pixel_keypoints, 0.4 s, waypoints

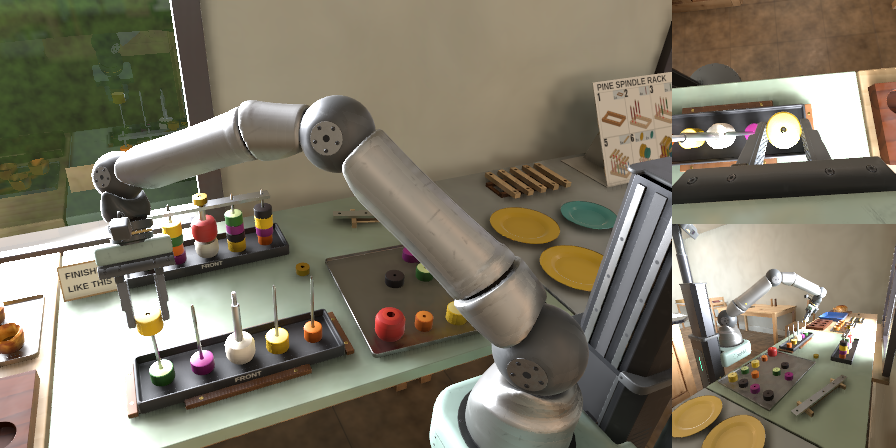R -296 145 827, 18 98 7, -93 19 -31, 40. Base. Camera 718, 1 -85 -53

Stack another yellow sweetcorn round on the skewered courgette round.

R307581547338680545304692548
